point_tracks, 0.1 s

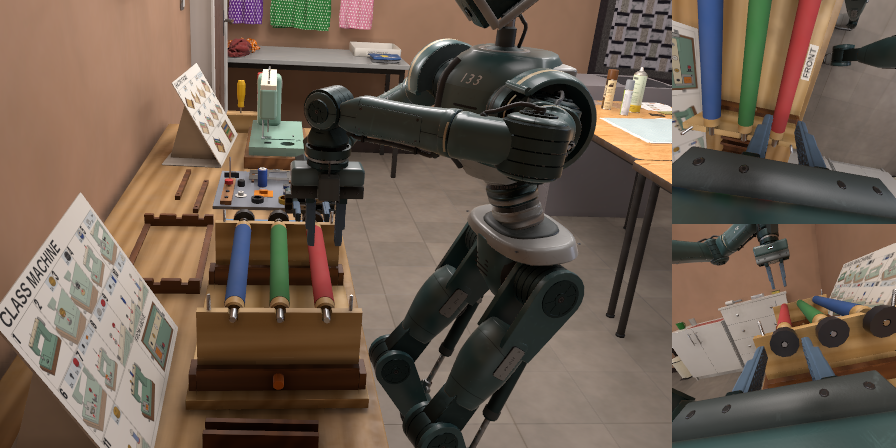R -50 -17 1422, 9 37 -93, -100 -1 -10, 49. L -18 21 1082, -5 93 37, 99 1 10, 32. Base. Camera 651, 5 -93 -37
0: (308.5, 196.4, 1.533)
1: (327.6, 215.4, 1.425)
2: (294.9, 214.9, 1.418)
10: (326.6, 164.2, 1.037)
11: (339.6, 236.3, 1.084)
12: (307.2, 236.0, 1.079)
base: (0.000, 0.000, 0.000)

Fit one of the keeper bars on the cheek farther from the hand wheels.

0: (308.4, 196.4, 1.533)
1: (327.6, 215.4, 1.425)
2: (294.9, 214.9, 1.418)
10: (326.6, 164.1, 1.037)
11: (339.6, 236.2, 1.084)
12: (307.2, 235.9, 1.079)
base: (0.000, -0.002, -0.003)
